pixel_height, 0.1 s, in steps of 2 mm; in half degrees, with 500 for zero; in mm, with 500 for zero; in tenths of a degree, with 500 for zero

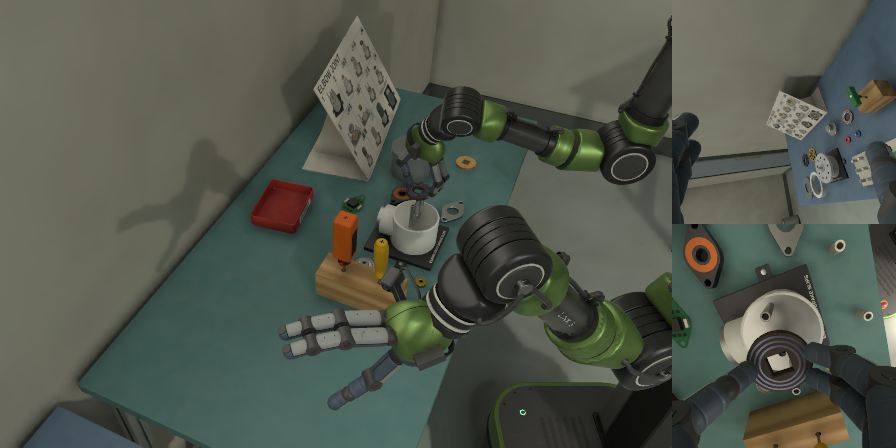R 192 884 1030, 1 100 -1, 77 -1 -63, 37, tips 0 -29 145, 12 24 146, -12 24 147. L -17 575 358, -92 32 -24, 31 95 8, 126, tips 0 75 145, 12 -74 147, -12 -74 147. Base. Camera 1888, 0 70 72, 100 0 0

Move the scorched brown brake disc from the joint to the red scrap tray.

R409175507500502500485t500515496i500486495m500486496 L318371656500500500500 B500500500
